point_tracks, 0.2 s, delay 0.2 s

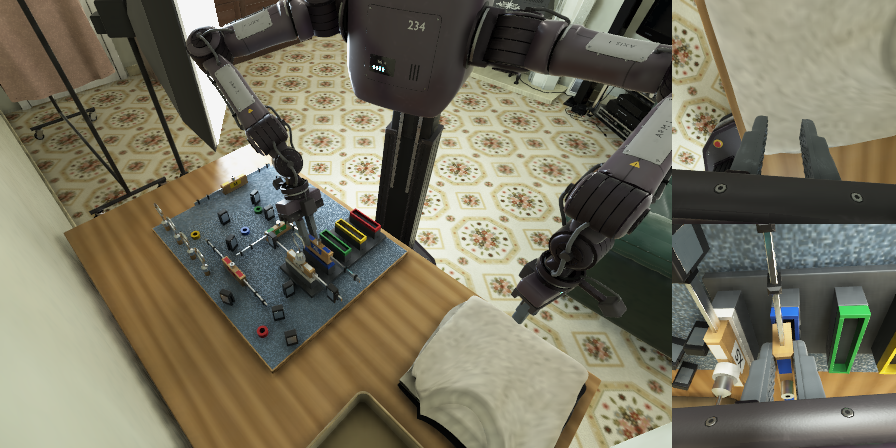R -67 38 920, 23 89 39, 72 -43 55, 15. L 369 171 688, 0 69 73, -88 35 -33, 28. Base. Camera 1542, 0 -69 -73
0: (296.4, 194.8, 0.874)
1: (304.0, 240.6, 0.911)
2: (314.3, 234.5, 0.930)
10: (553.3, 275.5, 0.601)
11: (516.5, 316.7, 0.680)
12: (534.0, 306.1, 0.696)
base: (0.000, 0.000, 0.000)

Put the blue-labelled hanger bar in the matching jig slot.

0: (296.6, 194.6, 0.881)
1: (306.7, 238.7, 0.922)
2: (312.5, 235.2, 0.933)
10: (553.2, 275.3, 0.601)
11: (516.4, 316.6, 0.680)
12: (533.9, 305.9, 0.696)
